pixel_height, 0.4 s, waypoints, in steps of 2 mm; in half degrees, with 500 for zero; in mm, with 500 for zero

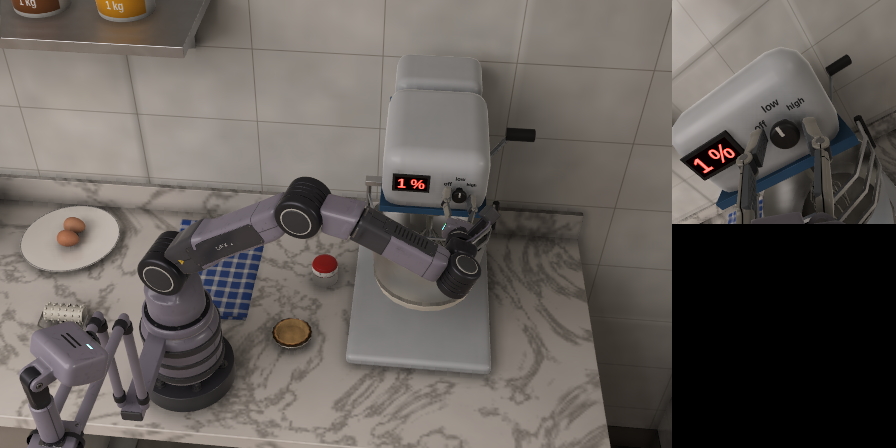R 228 1011 1208, 11 -1 99, 94 31 -10, 35. Camera 2403, 0 66 75, 100 0 0

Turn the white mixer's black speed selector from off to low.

R458208696500500500540
